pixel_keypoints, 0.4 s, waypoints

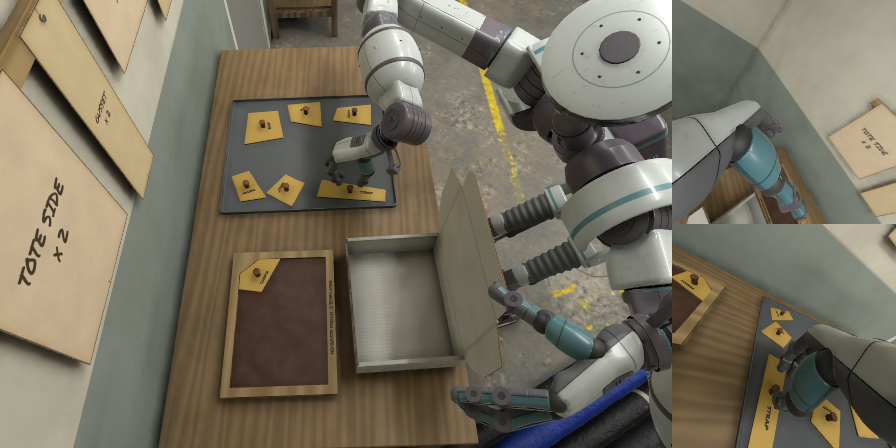R 37 -118 1106, 1 49 87, -95 -26 16, 35, tips 21 30 153, 34 85 155, 9 86 154. L 190 154 542, -82 -23 52, 43 -85 30, 119, tips 21 13 152, 30 -130 154, 6 -130 154. Base. Camera 1834, -1 -49 -87

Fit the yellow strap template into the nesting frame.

R514392509525438508502431509t500500500i500500500 L751736500t500500500 B500500500
